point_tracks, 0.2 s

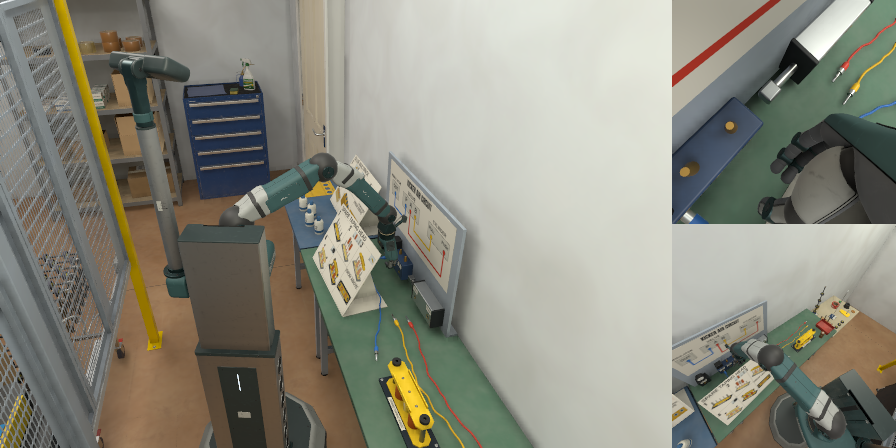R 214 141 1904, -10 37 92, 22 91 -34, 26, tips 15 26 124, 23 67 125, 6 67 125. Base. Camera 1234, 0 -86 -52
0: (392.7, 247.7, 1.793)
1: (385.0, 251.7, 1.912)
2: (387.9, 262.0, 1.896)
3: (0.015, 0.026, 0.124)
4: (0.023, 0.067, 0.125)
5: (0.006, 0.067, 0.125)
base: (0.000, 0.000, 0.000)

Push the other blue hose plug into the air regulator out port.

0: (397.6, 251.2, 1.740)
1: (387.8, 255.6, 1.857)
2: (391.6, 266.1, 1.842)
4: (0.023, 0.068, 0.126)
5: (0.007, 0.067, 0.125)
